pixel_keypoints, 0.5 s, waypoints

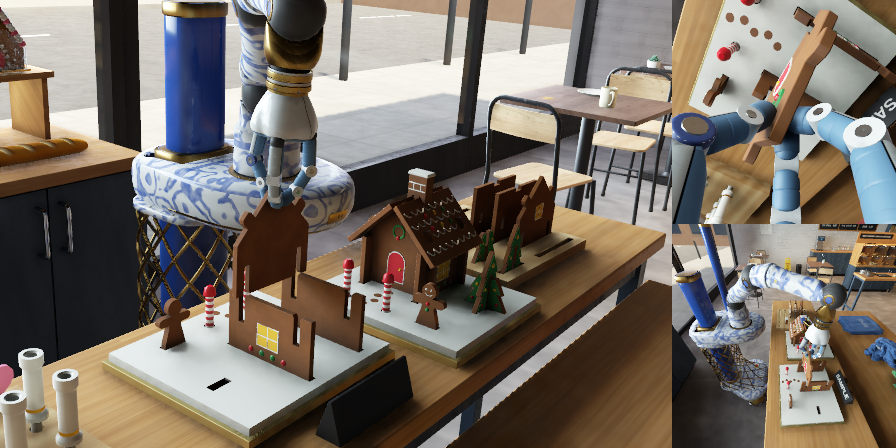R -82 -38 1104, -13 92 38, 78 33 -53, 5, tips 0 -14 147, 7 6 145, -6 6 146. Base. Camera 573, 6 -94 -33

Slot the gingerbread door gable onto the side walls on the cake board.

R448371511435490509445498512t500510495i493494496m508493494 B500500500
